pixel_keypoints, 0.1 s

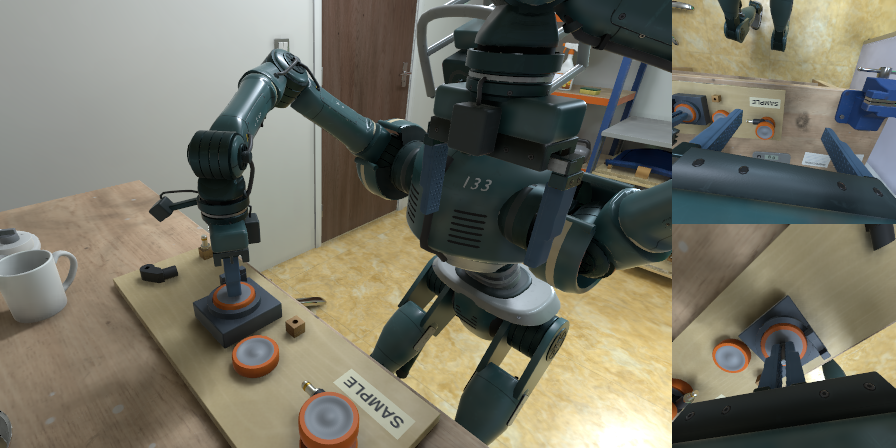R -159 95 609, -3 89 46, -32 -44 84, 7. L 135 0 374, -2 89 46, 58 39 -72, 110. Base. Camera 449, 2 -89 -47

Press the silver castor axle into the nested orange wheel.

R389498509399605514397594505 L667305498704545498589464499 B500500500
